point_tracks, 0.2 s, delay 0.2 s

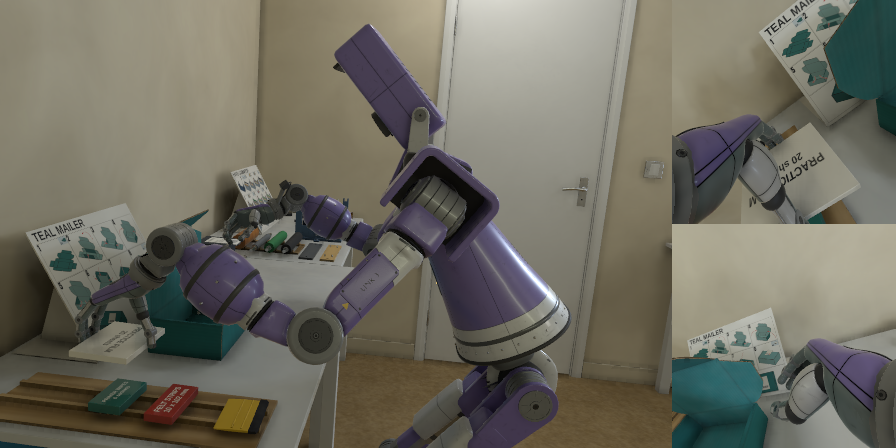R -280 34 1591, -31 69 -66, -94 -12 31, 26, tips 15 26 124, 21 68 125, 4 68 125, -13 67 121. L -400 209 1051, -10 98 19, 98 12 -13, 96, tips 15 18 119, 21 -98 126, 4 -97 125, -12 -98 122. Base. Camera 1314, 6 -98 -19
0: (251.4, 206.1, 1.670)
1: (241.4, 236.3, 1.584)
2: (226.5, 234.2, 1.598)
3: (0.015, 0.026, 0.124)
4: (0.021, 0.068, 0.125)
5: (0.004, 0.068, 0.125)
6: (-0.013, 0.067, 0.121)
10: (118.1, 274.3, 1.028)
11: (146.3, 342.1, 1.043)
12: (87.0, 332.6, 1.058)
13: (0.015, 0.018, 0.119)
14: (0.021, -0.098, 0.126)
15: (0.004, -0.097, 0.125)
16: (-0.012, -0.098, 0.122)
base: (0.000, 0.000, 0.000)

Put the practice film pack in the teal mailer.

0: (251.5, 206.1, 1.670)
1: (241.5, 236.3, 1.584)
2: (226.6, 234.1, 1.598)
5: (0.004, 0.067, 0.125)
6: (-0.013, 0.068, 0.121)
10: (171.3, 262.0, 1.074)
11: (195.9, 326.4, 1.090)
12: (143.1, 319.1, 1.103)
13: (0.014, 0.013, 0.121)
14: (0.021, -0.094, 0.127)
15: (0.004, -0.092, 0.125)
16: (-0.012, -0.096, 0.122)
